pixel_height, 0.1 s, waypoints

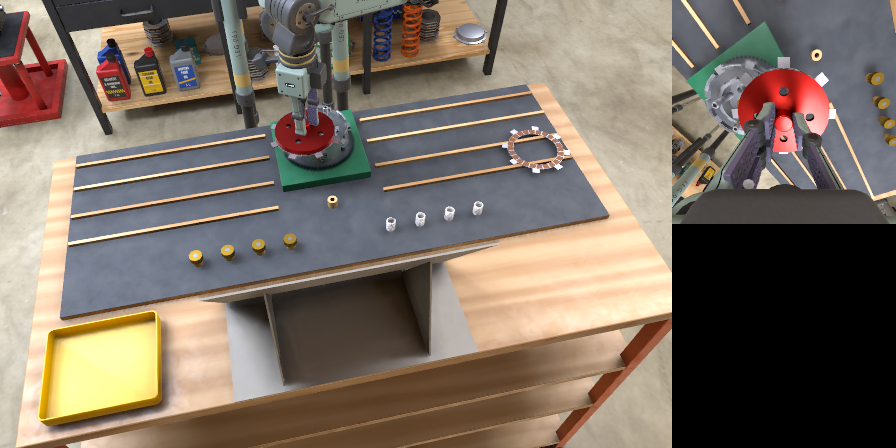R -85 758 840, 0 100 1, -33 1 -94, 21. Base. Camera 926, -2 79 61, 100 3 0

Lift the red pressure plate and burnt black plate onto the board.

R289153158499501500492 B500500500
